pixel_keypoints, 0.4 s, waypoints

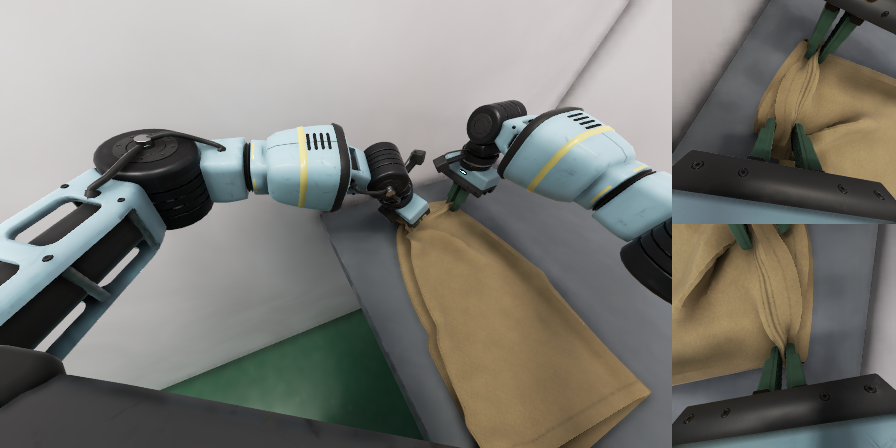R 299 -50 573, 1 67 74, -44 -67 60, 8. L 177 -14 540, 47 35 81, 56 59 -58, 25. Base. Head 8 48. Camera 1231, 0 -67 -74

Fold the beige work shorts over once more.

R635412509618476511612468503 L559457509577498513565485504 B500500500 E500500
